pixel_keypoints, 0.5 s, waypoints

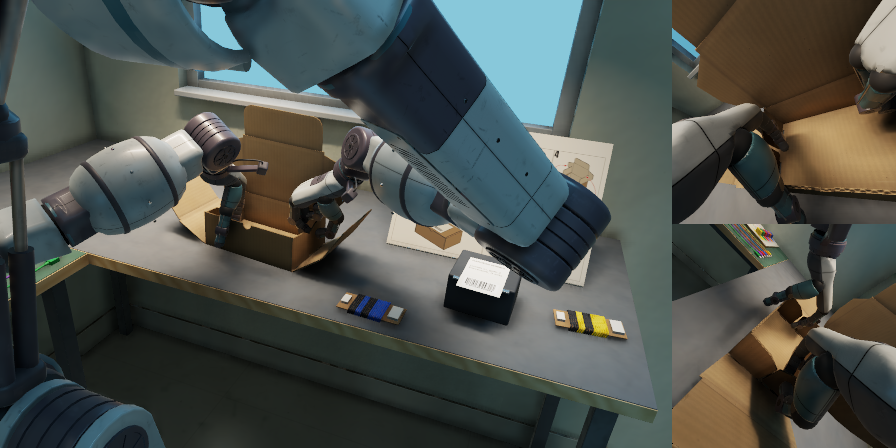R -45 25 1160, 3 79 61, -92 -22 33, 0, tips 24 46 133, 28 64 135, 9 56 77. L -238 5 1181, -14 91 40, -2 40 -92, 106, tips 18 17 150, 30 -88 154, 6 -130 154. Base. Camera 575, 5 -89 -44

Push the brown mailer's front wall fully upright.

R475455503483524502475521502t502517491i503484489m500500501 L397429504387521507398488501t501496502i500473501m500528500
